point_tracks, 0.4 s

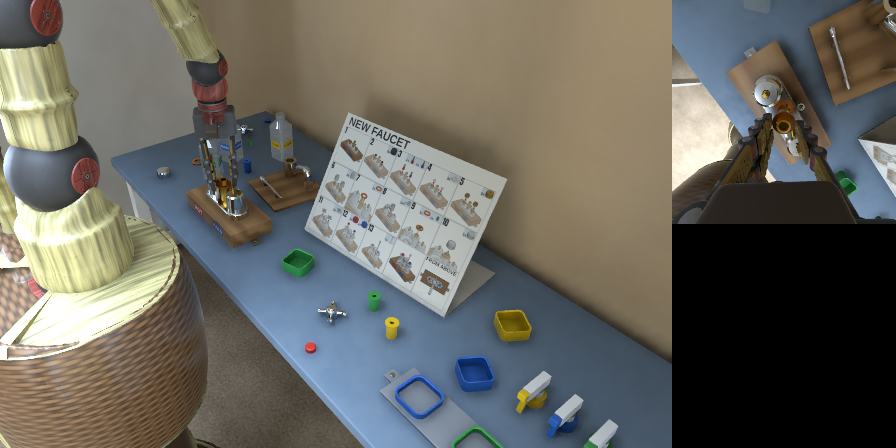R -271 -109 1326, 0 81 58, 98 -10 14, 34. Base. Camera 809, 0 -81 -59
0: (215.8, 132.5, 1.256)
1: (210.9, 178.9, 1.322)
2: (233.5, 176.8, 1.330)
base: (0.000, 0.000, 0.000)

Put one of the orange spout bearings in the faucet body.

0: (217.5, 143.6, 1.273)
1: (214.6, 188.5, 1.340)
2: (233.0, 186.8, 1.346)
